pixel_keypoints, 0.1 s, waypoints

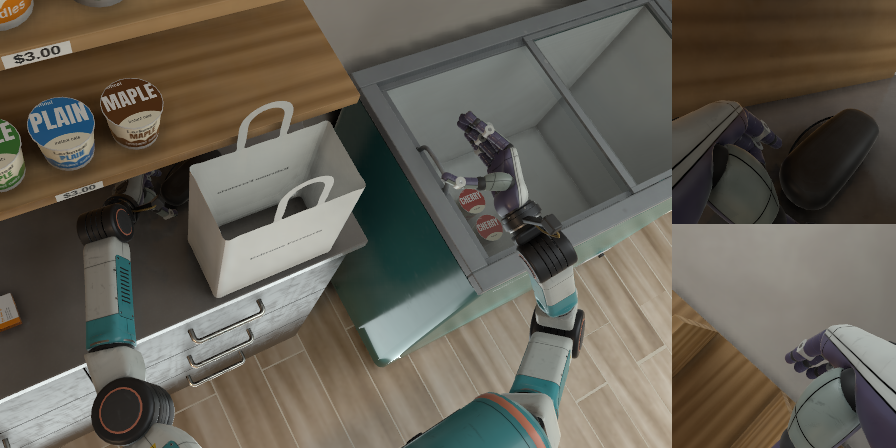R 197 -122 1014, -92 -38 -10, 34 -88 32, 93, tips 15 -10 122, 21 103 119, 4 105 123, -13 105 119, -28 101 98. L -349 -64 1290, 39 14 91, 41 86 -31, 51, tips 15 0 122, 15 -95 121, 6 -36 87, -9 -31 78, -19 -32 71. Camera 2103, 22 -41 -89

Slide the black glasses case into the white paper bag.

R688428501 L296428507345461505334422504t500496500i500503500m499500500r500500500l501499500
